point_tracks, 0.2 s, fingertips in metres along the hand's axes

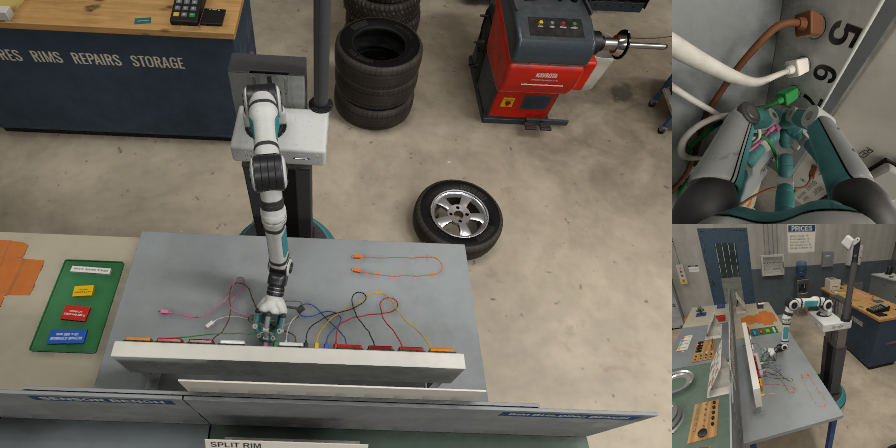R -235 389 1515, -18 98 -8, -62 -17 -76, 5, tips 0 -15 145, 6 -6 141, 6 4 141, -3 9 142, -13 5 143. Base. Camera 2393, 4 -54 -84
0: (272.1, 303.0, 1.524)
1: (268.0, 338.2, 1.525)
2: (262.5, 338.4, 1.506)
3 thumb: (0.000, -0.015, 0.145)
4 index: (0.006, -0.006, 0.141)
5 middle: (0.006, 0.004, 0.141)
6 ring: (-0.003, 0.009, 0.142)
7 little: (-0.013, 0.005, 0.143)
base: (0.000, 0.000, 0.000)

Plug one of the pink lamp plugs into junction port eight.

0: (272.2, 303.8, 1.523)
1: (268.8, 339.1, 1.526)
2: (261.7, 339.3, 1.501)
3 thumb: (0.000, 0.010, 0.129)
4 index: (-0.017, 0.006, 0.120)
5 middle: (-0.009, -0.013, 0.121)
6 ring: (0.010, -0.014, 0.120)
7 little: (0.018, 0.004, 0.119)
